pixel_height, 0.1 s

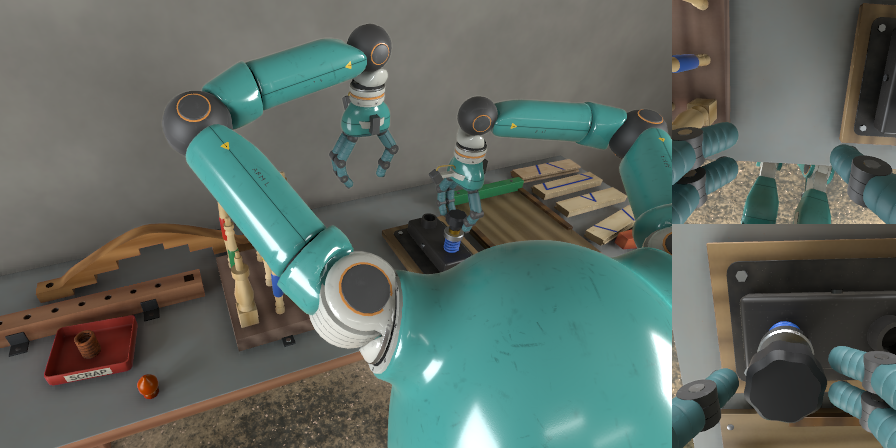R 267 587 794, 0 100 -1, -38 1 92, 53, tips 0 -36 145, 12 34 146, -12 34 146. L 55 449 746, 1 100 1, 93 -1 37, 54, tips 0 36 145, 12 -35 146, -12 -35 147. Base. Camera 742, 0 61 79, 100 0 0

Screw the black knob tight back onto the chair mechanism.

R456216155500446500501t500500500i500500500m500500500 L363173293500500500501t500501500i500500500m500500500 B500500500
